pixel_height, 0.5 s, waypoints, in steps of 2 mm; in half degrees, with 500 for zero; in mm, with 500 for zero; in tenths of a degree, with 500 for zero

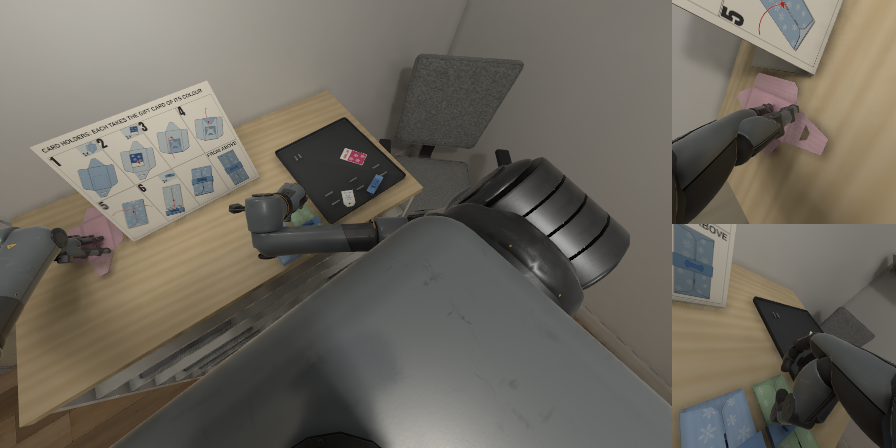R -130 615 366, 3 100 7, 29 -7 96, 14, tips 17 25 108, 26 67 109, 6 44 74, -13 40 67. L -706 644 187, -21 89 -40, 24 -35 -91, 47, tips 71 -87 87, 34 -145 93, 6 -156 99, -22 -148 93. Base. Camera 1529, 0 89 45, 100 0 0

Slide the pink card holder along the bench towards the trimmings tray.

R291207456500500500501t500500500i500501500m500500500r500500500 L078268443499500500501i500498497m500498497r500501500 B500500500
